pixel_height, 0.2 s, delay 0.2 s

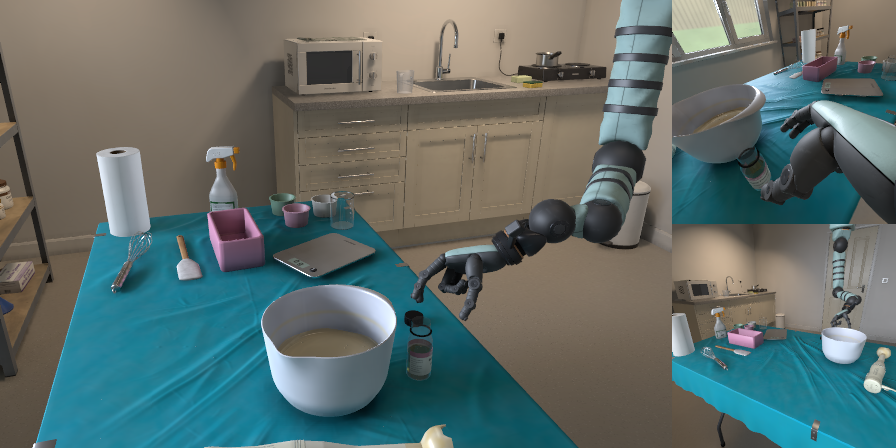R 183 492 840, -47 73 -49, -73 0 69, 80, tips 15 0 124, 25 95 126, 5 95 125, -11 40 66, -27 38 60. Base. Camera 606, 0 38 93, 100 1 0

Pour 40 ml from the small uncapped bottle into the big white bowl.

R425336066500500500480t500511500i499491500m500488500r500500500l500500499
